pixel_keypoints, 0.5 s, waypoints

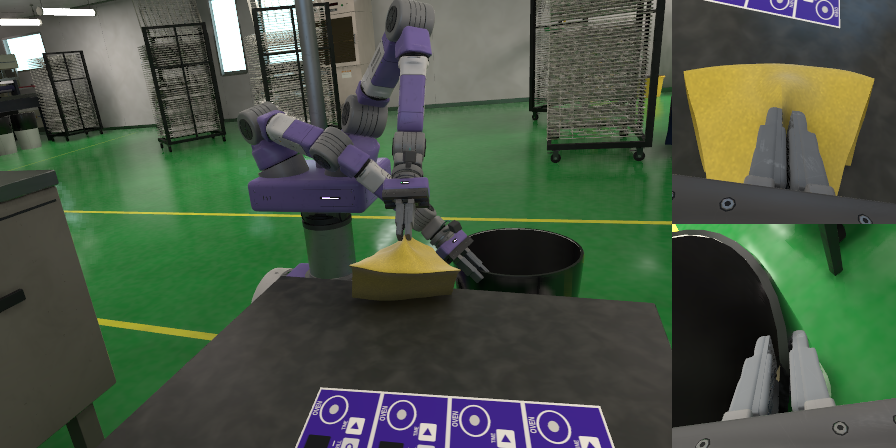R 379 132 1304, 68 70 -21, -69 51 -51, 16. L 140 18 1021, -12 87 -49, -96 2 27, 6. Camera 1080, -11 -94 -33

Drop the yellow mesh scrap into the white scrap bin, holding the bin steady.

R608527500645571500638579503 L634390544639455541649453547
